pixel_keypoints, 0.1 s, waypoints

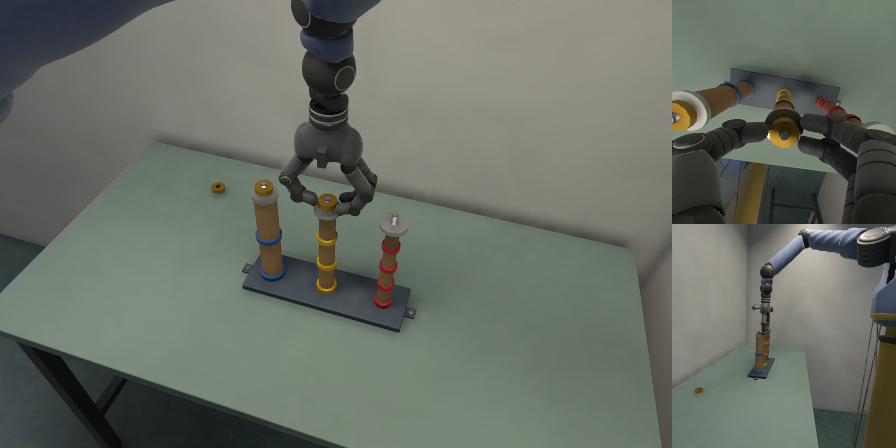R -15 -35 890, -2 71 71, 98 16 -13, 35, tips 0 -30 159, 15 28 160, -15 28 160. Base. Camera 859, 2 -71 -71

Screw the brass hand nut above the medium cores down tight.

R491390499474469496508472503t500500500i500500500m500501500 B500500500
